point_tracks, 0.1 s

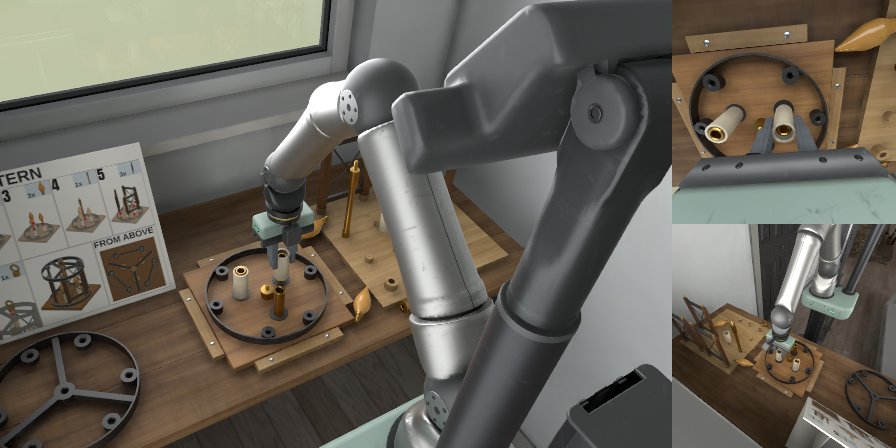R -108 71 1226, -9 74 66, 85 -29 43, 28. Camera 1719, 10 -74 -67
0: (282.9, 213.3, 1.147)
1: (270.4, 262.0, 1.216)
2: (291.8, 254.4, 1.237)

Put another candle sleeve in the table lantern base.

0: (282.8, 216.3, 1.152)
1: (272.1, 263.9, 1.223)
2: (289.9, 257.6, 1.240)
